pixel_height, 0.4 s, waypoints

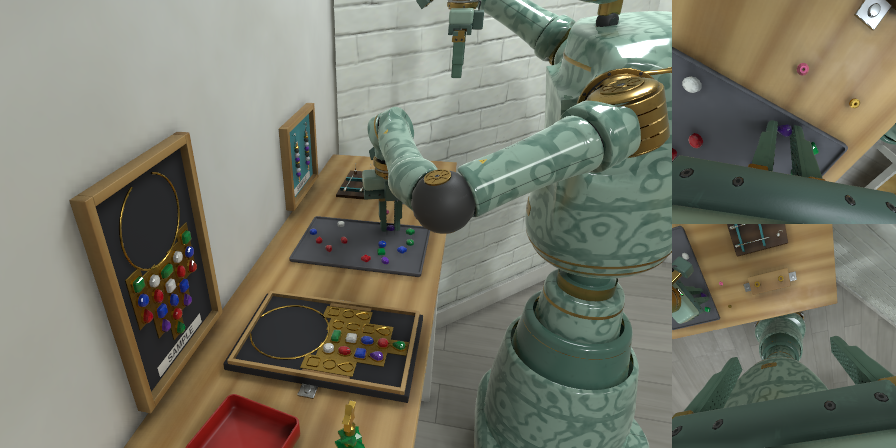R 260 257 1151, 0 100 0, 25 0 97, 110. L 97 539 950, 1 100 -1, 100 -1 5, 18. Base. Camera 558, -2 49 87, 100 4 0

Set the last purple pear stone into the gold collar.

R457065300 L390219029500500500491 B500500500
